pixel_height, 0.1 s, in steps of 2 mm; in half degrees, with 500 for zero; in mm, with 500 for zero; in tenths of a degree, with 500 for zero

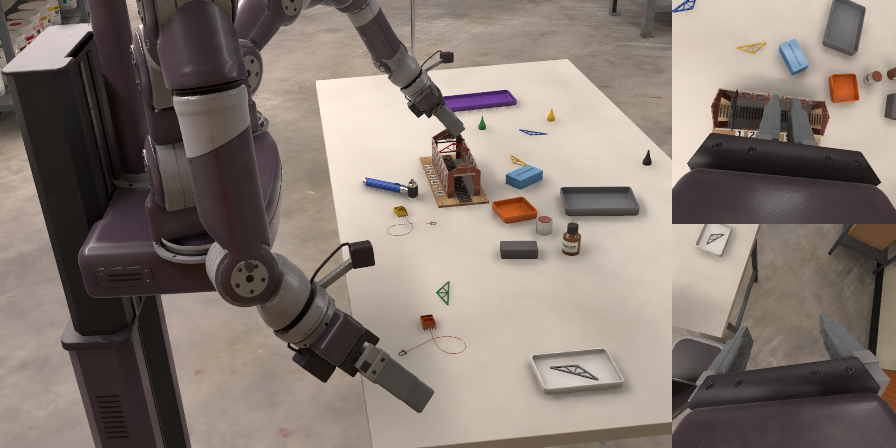R 27 600 706, 67 74 5, 42 -32 -85, 94. L 223 723 1701, 64 77 -2, 1 -4 -100, 15. Base. Camera 1660, -3 49 87, 100 6 0

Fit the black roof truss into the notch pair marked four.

L449119466503495499500 B500500500
